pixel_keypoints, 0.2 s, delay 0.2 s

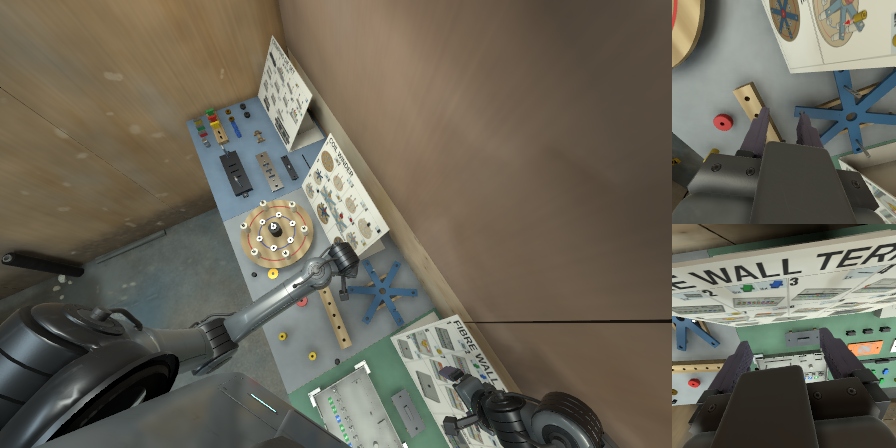R 314 428 627, 0 38 93, 52 79 -32, 94. L 18 168 841, -1 37 93, 99 13 -5, 40. Base. Head 29 68. Camera 969, 0 -38 -93

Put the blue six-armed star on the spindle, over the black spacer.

R647770500 L533591497537603493521593501 E499500
